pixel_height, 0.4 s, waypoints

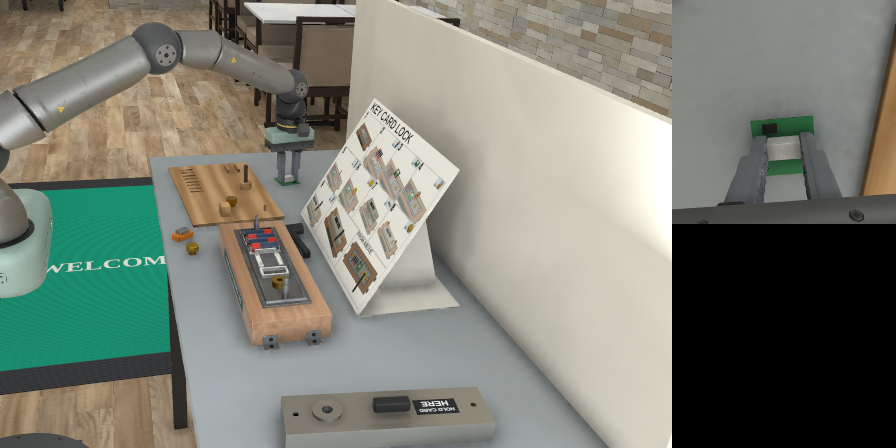R -77 639 1618, -1 100 0, -88 -1 -48, 25. Base. Camera 656, 3 43 90, 100 -6 0

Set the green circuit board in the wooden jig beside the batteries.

R287165042500500500475
